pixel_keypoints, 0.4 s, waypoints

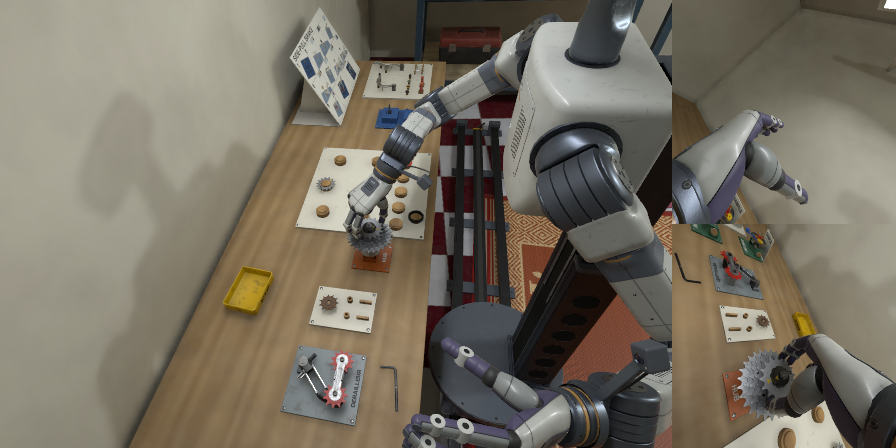R 82 6 1031, 6 65 76, -84 44 -32, 63, tips 15 7 125, 25 86 126, 6 85 126, -10 41 61, -22 40 55. L 107 167 434, -87 -40 29, 45 -42 79, 96, tips 15 12 123, 21 -106 124, 4 -106 125, -13 -107 122, -28 -104 102. Base. Camera 890, -9 -67 -74

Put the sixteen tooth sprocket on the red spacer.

R532452502544493501519513503t500500500i499500500r500500500l500500500 L716831500 B500500500
